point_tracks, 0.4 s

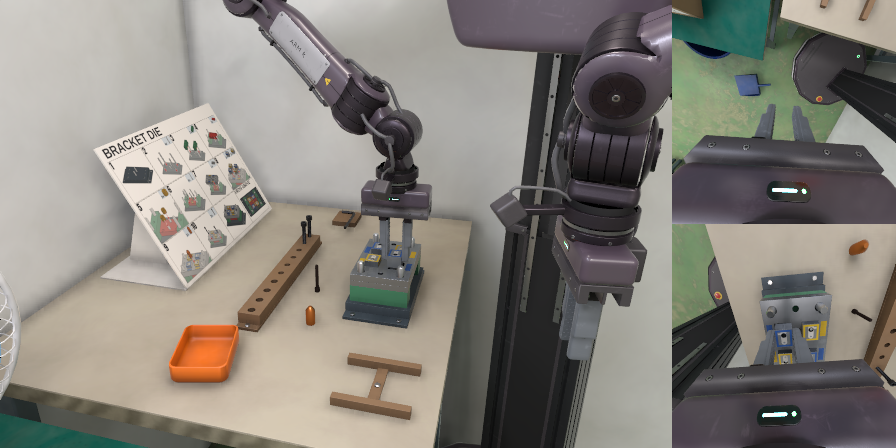R 103 48 973, 3 92 40, -96 -9 26, 24. L 251 120 592, 1 92 39, 14 -39 91, 24. Camera 531, -1 -92 -39
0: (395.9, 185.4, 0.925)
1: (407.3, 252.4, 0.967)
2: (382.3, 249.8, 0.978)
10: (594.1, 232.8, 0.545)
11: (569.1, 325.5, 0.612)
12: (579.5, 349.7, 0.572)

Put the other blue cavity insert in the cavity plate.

0: (397.5, 187.3, 0.926)
1: (401.9, 253.2, 0.971)
2: (389.8, 251.9, 0.977)
10: (594.2, 233.0, 0.545)
11: (569.1, 325.6, 0.612)
12: (579.5, 349.8, 0.572)
